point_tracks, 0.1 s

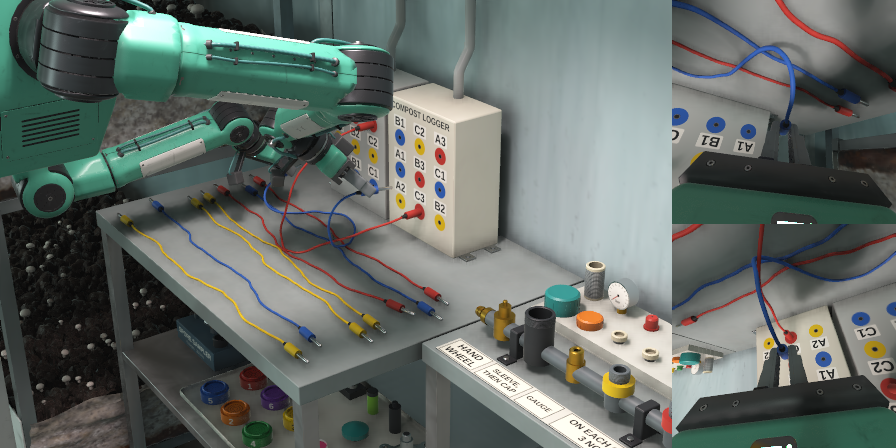R 55 -67 2061, 70 53 48, -31 -38 87, 13. L -103 -114 2311, 47 40 79, -77 -25 58, 13. Base. Camera 1800, -3 -91 -42
0: (319.1, 149.7, 2.003)
1: (368.0, 189.7, 2.046)
2: (362.1, 183.3, 2.075)
10: (254.4, 141.4, 2.216)
11: (279.1, 166.0, 2.321)
12: (291.0, 169.6, 2.302)
base: (0.000, 0.000, 0.000)

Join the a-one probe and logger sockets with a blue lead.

0: (317.4, 145.5, 2.010)
1: (363.7, 182.7, 2.067)
2: (359.1, 179.0, 2.084)
10: (257.2, 142.1, 2.215)
11: (287.7, 168.4, 2.311)
12: (294.3, 170.9, 2.297)
